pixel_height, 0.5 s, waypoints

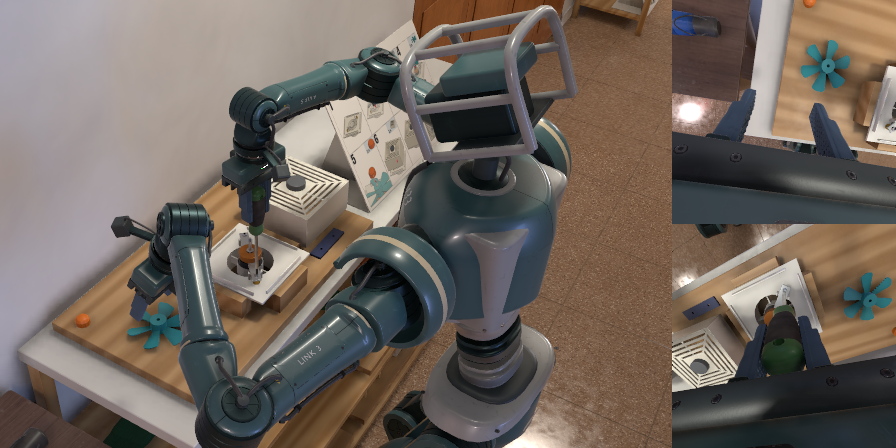R -86 974 1217, 2 100 0, -66 1 -75, 31. L -235 994 1001, -31 93 20, 53 0 85, 60. Base. Camera 1220, 4 63 77, 100 -6 0

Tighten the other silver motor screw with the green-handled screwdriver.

R254212238500440500494 L151298226 B500500500
